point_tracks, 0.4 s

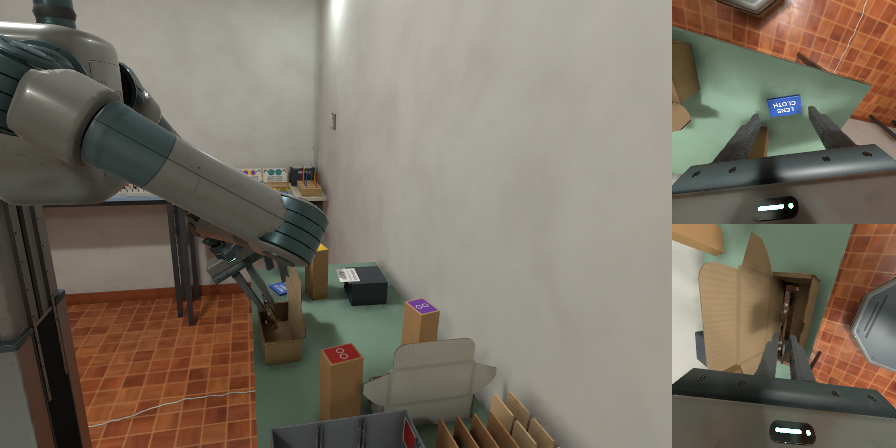R -177 197 1038, 44 80 40, -86 51 -7, 18. L -183 147 1287, 17 88 44, -58 -27 77, 90. Base. Camera 619, 3 -95 -31
0: (238.7, 265.1, 0.989)
1: (270.8, 297.5, 1.039)
2: (257.6, 305.5, 1.036)
10: (266.8, 237.0, 1.234)
11: (268.1, 264.2, 1.329)
12: (284.7, 277.0, 1.245)
base: (0.000, 0.000, 0.000)

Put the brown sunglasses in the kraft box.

0: (244.3, 273.4, 1.003)
1: (275.4, 305.3, 1.052)
2: (263.2, 312.6, 1.050)
